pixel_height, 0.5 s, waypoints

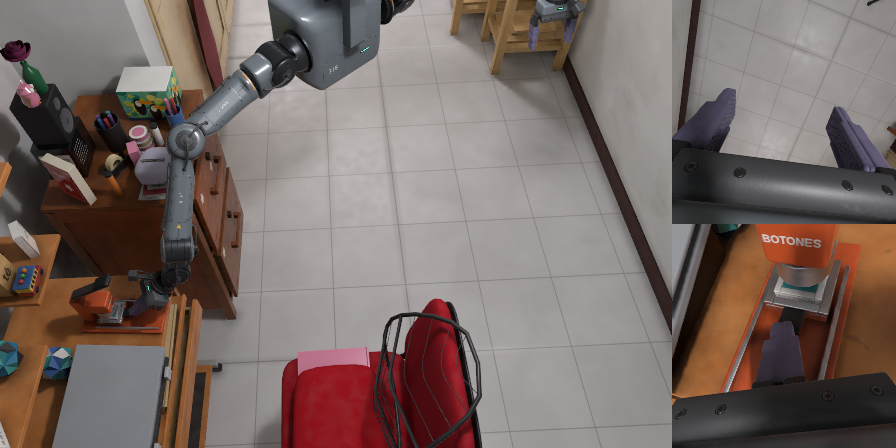R -636 1437 690, -71 63 -31, -39 0 92, 0. L 574 1019 1314, 9 98 -16, -98 5 -19, 94. Base. Camera 1476, -3 83 56, 100 4 0

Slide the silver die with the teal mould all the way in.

R131310039500500500501 L549040457 B500500500
